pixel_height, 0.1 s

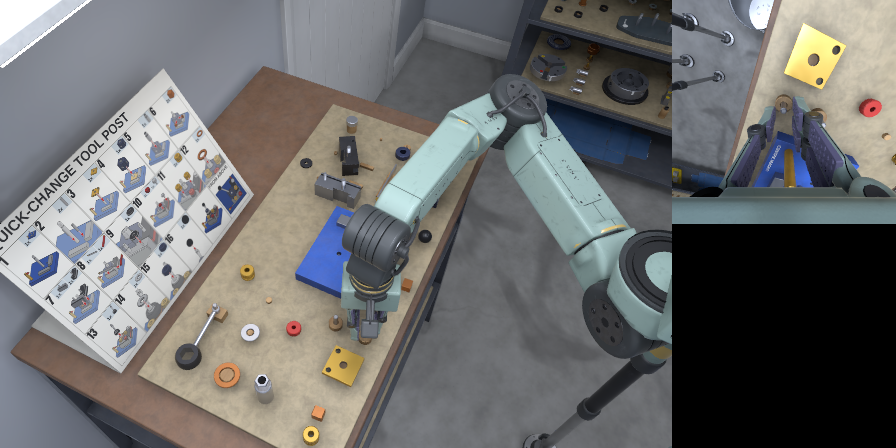R 60 853 430, 0 100 0, -100 0 7, 22. Base. Camera 906, 1 80 60, 100 -1 0

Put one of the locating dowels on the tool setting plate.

R365323052500500500478 B500500500
